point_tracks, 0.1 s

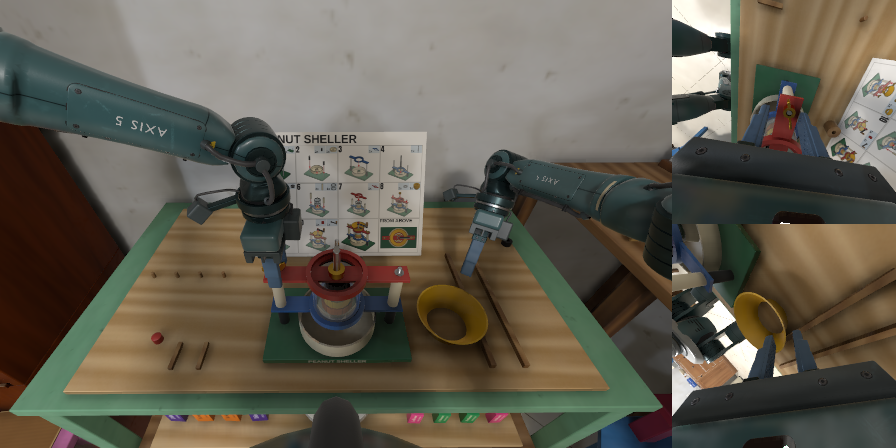R 271 90 596, -28 94 18, 43 -4 90, 25. L -95 73 474, 0 77 64, 1 -64 77, 40. Base. Head 0 40. Camera 549, 0 -77 -64
0: (488.7, 211.4, 0.574)
1: (466.4, 268.8, 0.575)
2: (467.0, 264.9, 0.616)
10: (265.4, 209.1, 0.396)
11: (279.6, 254.3, 0.497)
12: (273.4, 282.3, 0.451)
base: (0.000, 0.000, 0.000)
head: (0.001, 0.698)

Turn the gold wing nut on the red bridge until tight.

0: (488.7, 211.4, 0.574)
1: (466.5, 268.9, 0.576)
2: (467.1, 264.9, 0.616)
10: (261.1, 207.6, 0.401)
11: (276.0, 252.6, 0.502)
12: (269.3, 280.1, 0.456)
head: (0.002, 0.699)
